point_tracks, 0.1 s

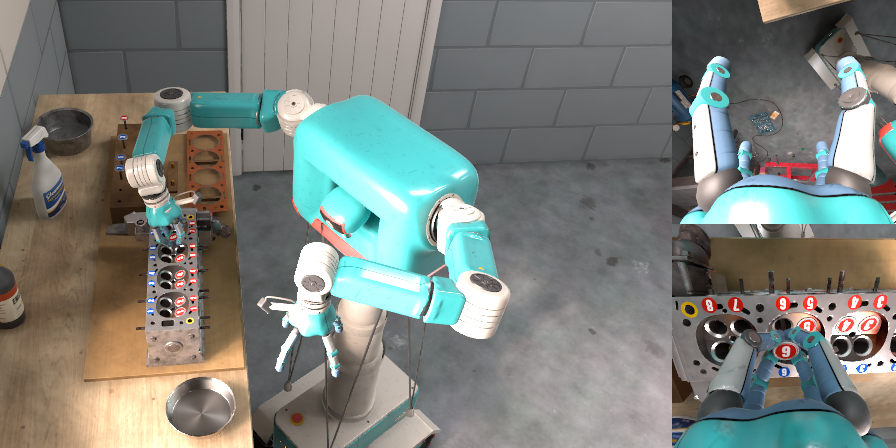R -387 38 1802, 19 73 65, -59 62 -52, 1, tips 0 -6 122, 6 0 123, 0 9 122, -7 0 122. L -48 232 1412, -7 73 68, -66 -55 51, 126, tips 0 73 123, 73 0 123, 0 -73 123, -73 0 123. Base. Camera 1441, 8 -73 -68
0: (158.1, 201.4, 1.723)
1: (178.1, 236.0, 1.807)
2: (171.9, 241.5, 1.796)
3: (0.000, -0.006, 0.122)
4: (0.006, 0.000, 0.123)
5: (0.000, 0.009, 0.122)
6: (-0.007, 0.000, 0.122)
10: (312.9, 303.8, 1.330)
11: (285.3, 321.7, 1.449)
12: (334.9, 370.3, 1.374)
13: (0.000, 0.073, 0.123)
14: (0.073, 0.000, 0.123)
15: (0.000, -0.073, 0.123)
16: (-0.073, 0.000, 0.123)
base: (0.000, 0.000, 0.000)

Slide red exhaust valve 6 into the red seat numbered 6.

0: (158.2, 201.7, 1.725)
1: (178.0, 236.4, 1.808)
2: (172.2, 241.6, 1.798)
3: (0.000, -0.005, 0.122)
4: (0.005, 0.000, 0.123)
5: (0.000, 0.008, 0.122)
6: (-0.006, 0.000, 0.122)
10: (312.9, 303.9, 1.330)
11: (285.2, 321.8, 1.449)
12: (334.9, 370.4, 1.374)
